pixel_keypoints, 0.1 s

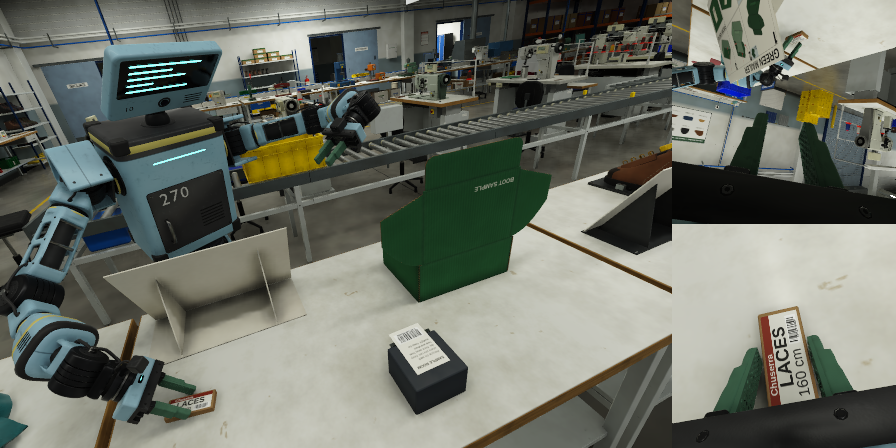R -320 379 683, 77 50 41, 19 43 -88, 46. L -31 -171 848, -54 78 -32, 73 25 -64, 32. Base. Camera 636, -12 -88 -46

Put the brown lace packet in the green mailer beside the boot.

R293738500353746492348780508 L511357500 B500500500
